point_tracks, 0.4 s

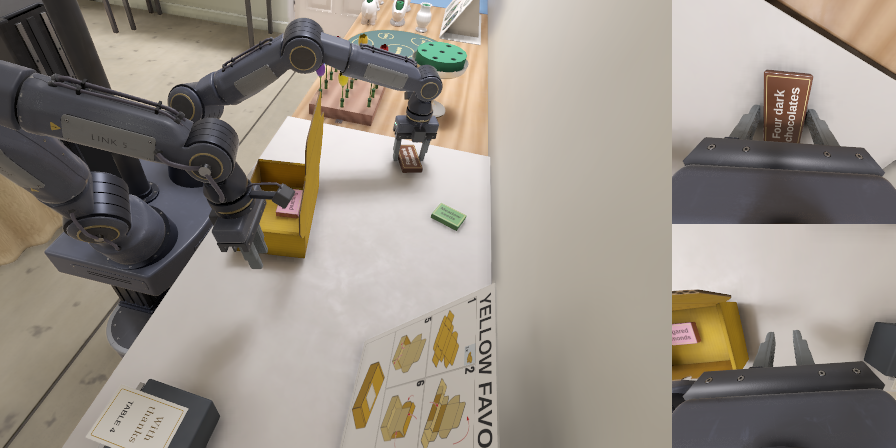R -138 55 682, 14 70 70, -12 72 -68, 25. L 211 -197 1117, -6 68 73, 99 -2 10, 67. Base. Camera 686, 6 -68 -73
0: (235.0, 204.6, 0.598)
1: (260.4, 244.4, 0.698)
2: (253.7, 264.0, 0.667)
10: (416.5, 118.7, 1.030)
11: (422.3, 154.9, 1.122)
12: (393.0, 155.1, 1.113)
base: (0.000, 0.000, 0.000)

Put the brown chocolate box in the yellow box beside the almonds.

0: (235.0, 204.5, 0.598)
1: (260.4, 244.3, 0.698)
2: (253.7, 264.0, 0.667)
10: (416.5, 118.7, 1.029)
11: (421.6, 154.9, 1.121)
12: (393.8, 155.1, 1.113)
